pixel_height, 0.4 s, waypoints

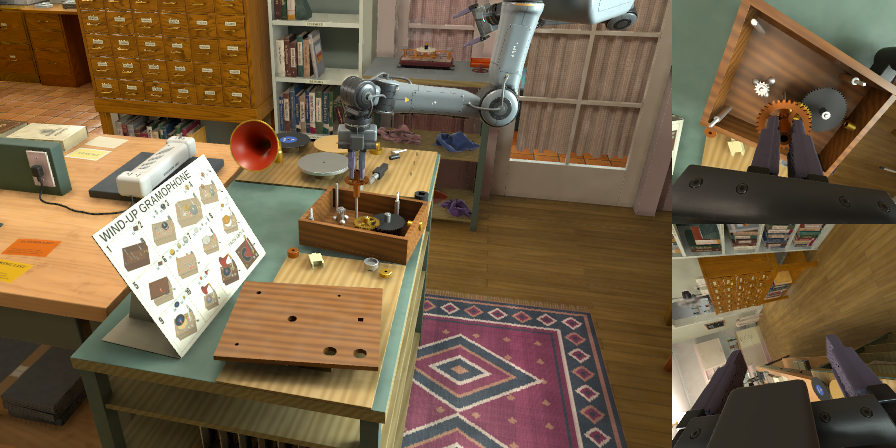R 449 408 2148, -63 47 62, 39 88 -28, 94. L 51 614 1376, 0 100 0, 100 0 -6, 15. Base. Camera 798, 0 49 87, 100 1 0

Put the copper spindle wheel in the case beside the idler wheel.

L356185147500500500486 B500500500
